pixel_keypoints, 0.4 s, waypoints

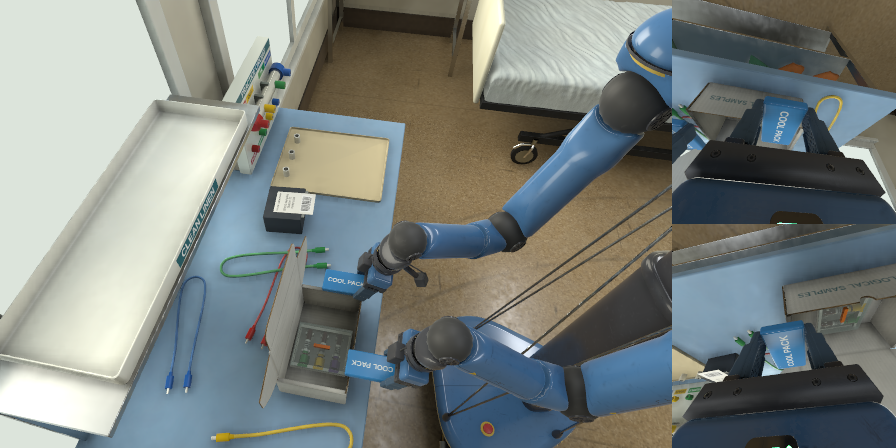R 63 143 982, -34 49 80, -18 80 -57, 55. L 114 306 868, -34 50 80, -18 80 -57, 55. Base. Camera 1860, 1 -58 -81

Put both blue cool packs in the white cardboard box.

R547556501526569499523607503 L524667551500712549506666542 B500500500
